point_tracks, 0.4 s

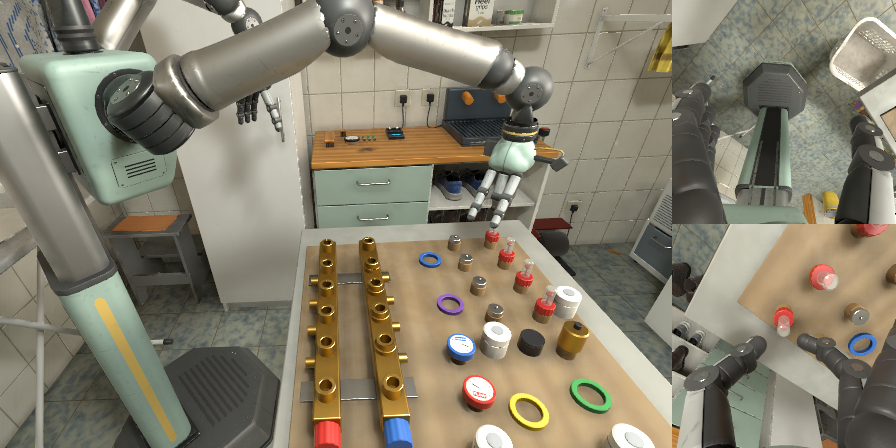R 357 -42 734, 5 85 52, -70 41 -59, 29, tips 0 -26 145, 23 100 131, 0 20 146, -23 100 131. L -208 -288 960, 4 85 52, 71 34 -61, 126, tips 0 76 145, 23 -74 147, 0 -74 147, -23 -74 147. Base. Camera 482, -4 -85 -52
0: (513.8, 149.7, 0.671)
1: (506.0, 199.4, 0.748)
2: (496.8, 207.9, 0.719)
3: (0.000, -0.026, 0.145)
4: (0.023, 0.100, 0.131)
5: (0.000, 0.020, 0.146)
6: (-0.023, 0.100, 0.131)
10: (253.8, 74.2, 0.898)
11: (276.7, 124.6, 0.915)
12: (246.4, 116.5, 1.005)
13: (0.000, 0.076, 0.145)
14: (0.023, -0.074, 0.147)
15: (0.000, -0.074, 0.147)
16: (-0.023, -0.074, 0.147)
base: (0.000, 0.000, 0.000)

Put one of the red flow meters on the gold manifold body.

0: (510.1, 155.1, 0.681)
1: (502.7, 203.6, 0.758)
2: (493.6, 212.0, 0.729)
3: (0.000, -0.025, 0.145)
4: (0.023, 0.103, 0.129)
5: (0.000, 0.022, 0.147)
6: (-0.023, 0.103, 0.129)
10: (253.9, 74.3, 0.898)
11: (276.7, 124.7, 0.915)
12: (246.4, 116.5, 1.005)
